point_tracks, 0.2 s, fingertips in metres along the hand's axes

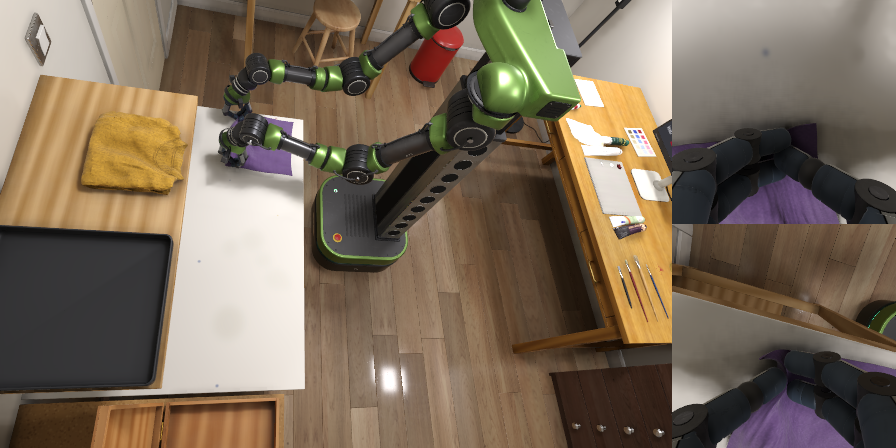R -364 -398 1456, -22 38 90, 90 -29 34, 0, tips 0 -7 141, 12 9 144, -12 9 144. L -360 -219 1380, -21 40 89, -93 -37 -5, 0, tips 0 2 139, 12 -4 142, -12 -4 142. Base. Camera 2041, 25 -39 -89
0: (236.0, 93.4, 1.348)
1: (233.7, 115.8, 1.452)
2: (239.0, 114.8, 1.459)
3 thumb: (0.000, -0.007, 0.141)
4 index: (0.012, 0.009, 0.144)
5 middle: (-0.012, 0.009, 0.144)
10: (231.6, 140.1, 1.273)
11: (229.6, 159.3, 1.379)
12: (235.0, 161.5, 1.380)
13 thumb: (0.000, 0.002, 0.139)
14 index: (0.012, -0.004, 0.142)
15 middle: (-0.012, -0.004, 0.142)
base: (0.000, 0.000, 0.000)

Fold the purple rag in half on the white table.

0: (236.7, 93.4, 1.349)
1: (234.4, 115.9, 1.454)
2: (239.7, 114.8, 1.461)
3 thumb: (0.000, 0.010, 0.133)
4 index: (0.012, -0.005, 0.138)
5 middle: (-0.012, -0.006, 0.138)
10: (232.2, 140.4, 1.273)
11: (230.1, 159.6, 1.379)
12: (235.5, 161.8, 1.380)
13 thumb: (0.000, 0.012, 0.145)
14 index: (0.012, -0.011, 0.146)
15 middle: (-0.012, -0.011, 0.146)
